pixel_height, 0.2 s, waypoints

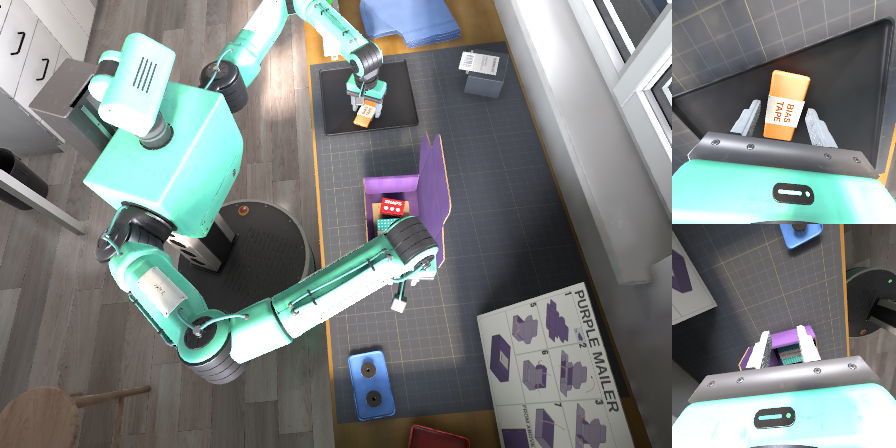R 72 880 273, -1 100 1, -100 -1 6, 38. L 14 1076 898, -1 100 0, -92 -1 40, 67. Base. Camera 1101, -7 90 42, 100 8 0

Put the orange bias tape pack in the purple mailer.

R401278221 L366110020500500500500 B500500500
